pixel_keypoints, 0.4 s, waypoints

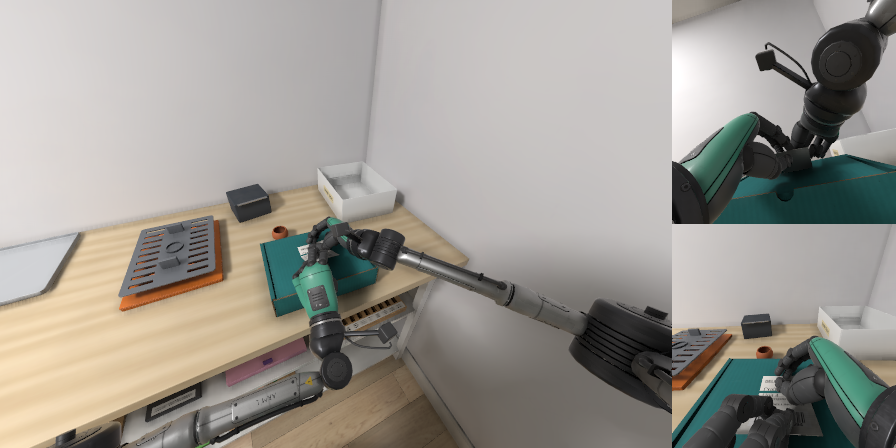R -61 53 584, -71 48 52, -10 -80 59, 1, tips 16 42 122, 23 56 124, 6 59 125, -10 40 64, -21 39 57. L -29 81 516, -3 -32 95, 33 89 31, 0, tips 14 -41 124, 24 -54 125, 6 -58 122, -10 -43 56, -22 -42 51. Base. Head -6 30. Camera 480, 1 -79 -61

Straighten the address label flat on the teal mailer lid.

R509498505476538500476524509t499492502i500503501m499501501r500500502l500500502 L484593498490563509482532488t501522500i500485500m500485502r500503505l501502504 B500500500 E504500
